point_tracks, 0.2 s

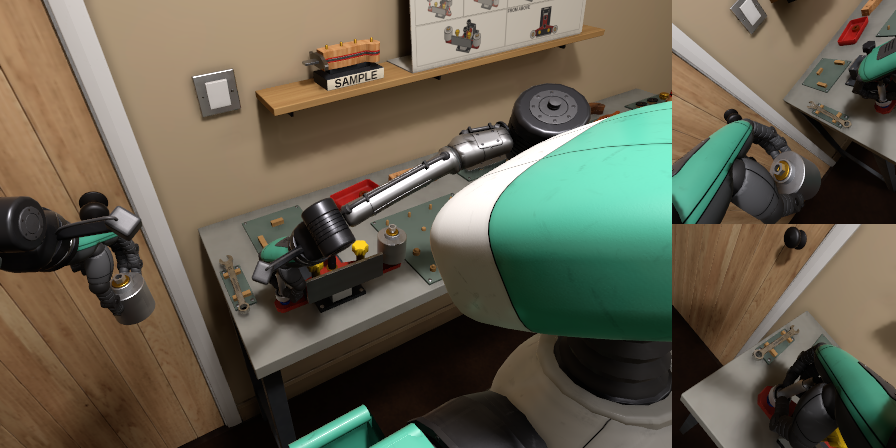R -91 120 738, 2 78 62, -71 -42 56, 3, tips 18 34 106, 18 61 108, 6 44 75, -10 40 66, -21 39 60. L -289 87 573, 5 78 63, 11 62 -78, 45, tips 15 -15 124, 23 -76 125, 6 -74 125, -10 -43 56, -22 -42 51. Base. Camera 627, -5 -79 -62
0: (275.5, 239.4, 0.664)
1: (287.3, 294.9, 0.732)
2: (278.7, 288.1, 0.745)
3: (0.018, 0.034, 0.106)
4: (0.018, 0.061, 0.108)
5: (0.006, 0.044, 0.075)
6: (-0.010, 0.040, 0.066)
7: (-0.021, 0.039, 0.060)
10: (85.3, 217.2, 0.498)
11: (115.1, 305.1, 0.548)
12: (128.9, 269.8, 0.598)
13: (0.015, -0.015, 0.124)
14: (0.023, -0.076, 0.125)
15: (0.006, -0.074, 0.125)
16: (-0.010, -0.043, 0.056)
17: (-0.022, -0.042, 0.051)
base: (0.000, 0.000, 0.000)

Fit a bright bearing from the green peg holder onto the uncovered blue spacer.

0: (276.9, 249.8, 0.677)
1: (291.3, 304.9, 0.742)
2: (279.1, 295.1, 0.761)
3: (0.017, 0.027, 0.111)
4: (0.016, 0.067, 0.113)
5: (0.006, 0.043, 0.075)
6: (-0.010, 0.040, 0.067)
10: (84.5, 216.4, 0.499)
11: (116.1, 300.0, 0.555)
12: (126.8, 272.9, 0.594)
13: (0.020, -0.058, 0.109)
14: (0.021, -0.052, 0.119)
15: (0.006, -0.053, 0.118)
